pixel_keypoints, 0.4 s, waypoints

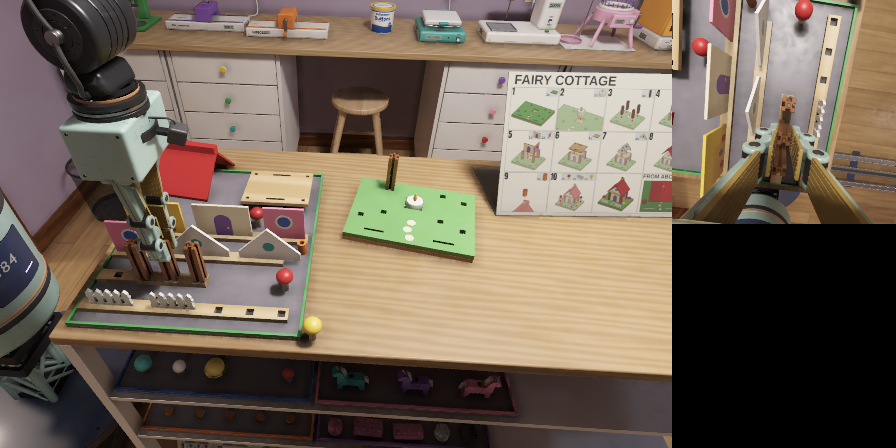R -291 32 680, -2 75 66, -6 65 -75, 19. Camera 578, 2 -75 -66

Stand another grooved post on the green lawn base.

R308342446332440443328451463
